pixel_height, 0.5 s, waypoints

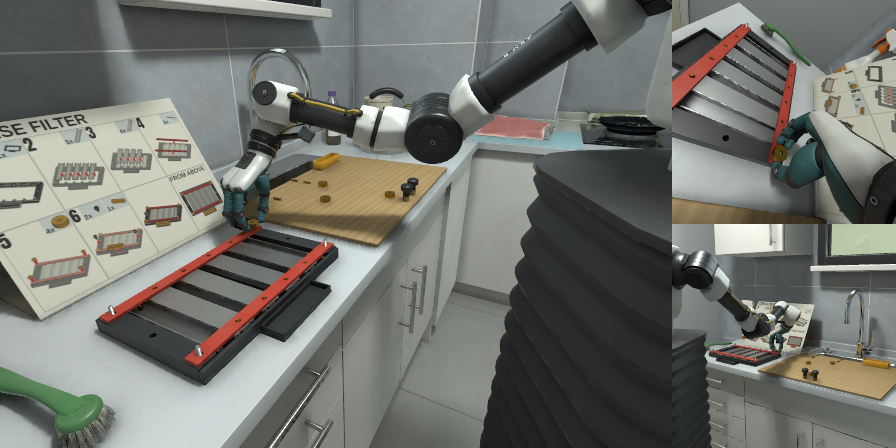R -177 314 692, 0 100 1, -63 1 -77, 28, tips 15 26 124, 23 68 125, 6 69 126, -10 41 66, -22 39 59. Base. Camera 359, -1 43 91, 100 2 0

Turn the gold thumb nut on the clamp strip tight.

R252219046499494500498t500502501i500497500m501496500r500500500l500500500 B500500500
